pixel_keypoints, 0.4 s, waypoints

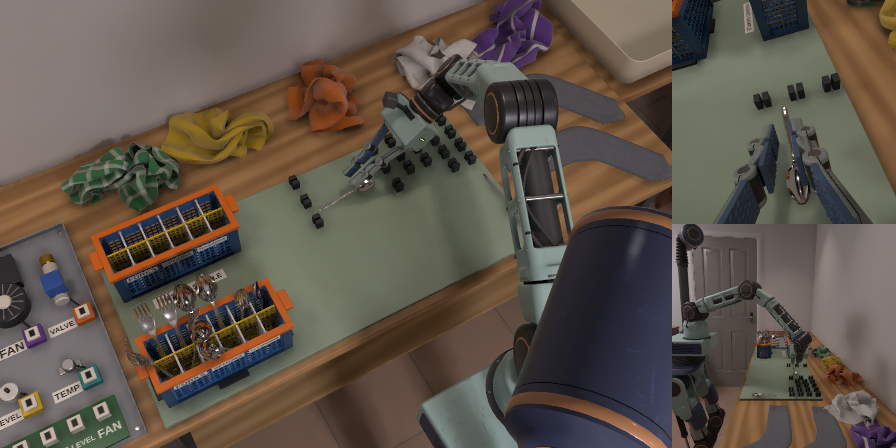R 42 -105 1471, -69 64 34, -49 -75 44, 16. Base. Camera 2134, 2 -51 -86

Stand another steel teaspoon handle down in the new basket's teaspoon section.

R557387528521452529514434528 B500500500
